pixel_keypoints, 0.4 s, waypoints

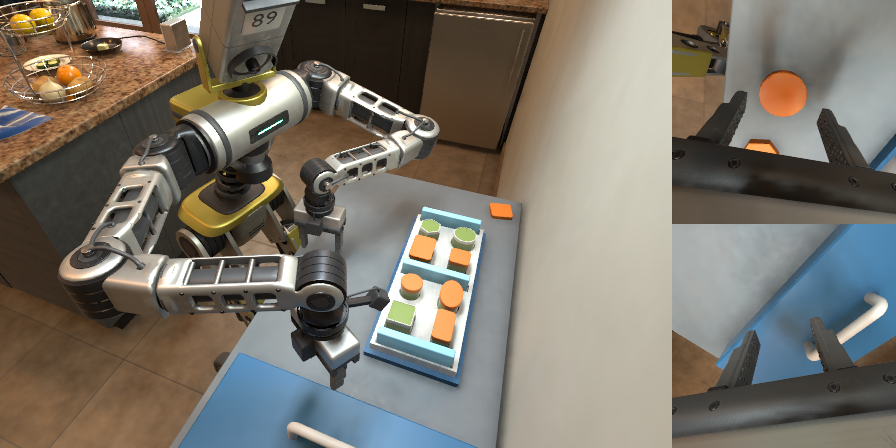R -17 223 646, 0 74 68, 57 55 -60, 55. L -36 54 994, 1 74 68, 95 21 -24, 76. Base. Camera 767, 0 -74 -68

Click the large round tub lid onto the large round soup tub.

R486644500475683500502737500 L483496529503555527467542527 B500500500
